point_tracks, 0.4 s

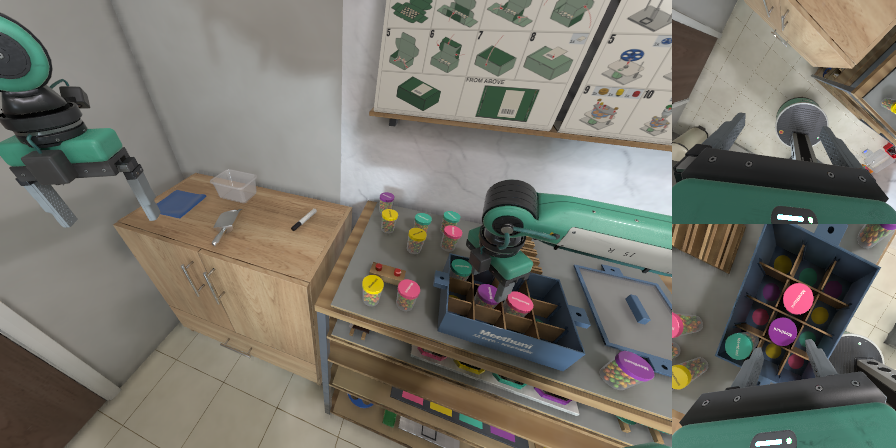R 322 123 561, 23 71 67, 26 62 -74, 63. L -342 -15 401, 0 77 63, 99 -9 10, 110. Base. Camera 577, 0 -77 -64
0: (497.8, 243.9, 0.480)
1: (474.7, 266.7, 0.591)
2: (501.5, 297.3, 0.530)
10: (55.6, 135.0, 0.325)
11: (154.3, 209.6, 0.408)
12: (61.5, 216.6, 0.394)
base: (0.000, 0.000, 0.000)

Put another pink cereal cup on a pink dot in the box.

0: (446.1, 237.9, 0.501)
1: (425.1, 263.2, 0.610)
2: (445.3, 292.6, 0.549)
10: (55.4, 135.2, 0.325)
11: (154.2, 209.7, 0.408)
12: (61.4, 216.8, 0.394)
